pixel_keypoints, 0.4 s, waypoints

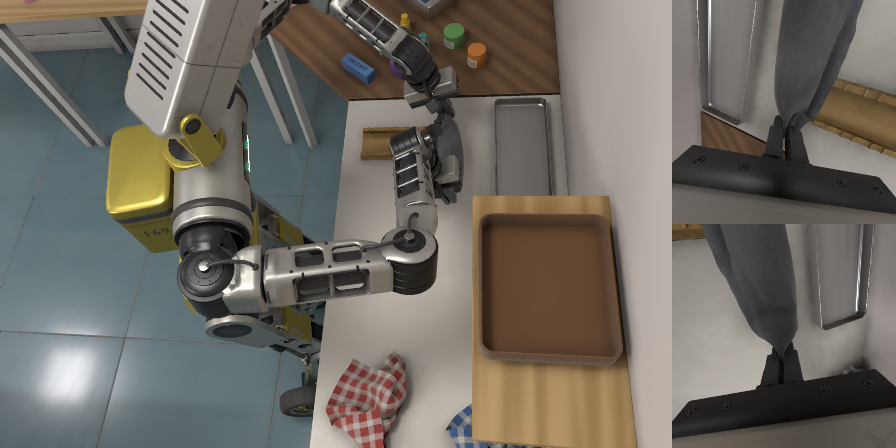R 241 -56 1282, 50 42 76, 86 -18 -47, 3. L 256 -255 1381, 51 42 75, -86 18 48, 5. Base. Camera 1222, -17 -45 -88

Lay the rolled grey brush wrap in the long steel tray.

R627402513649444504662438498 L628273511649320504661313498 B500500500
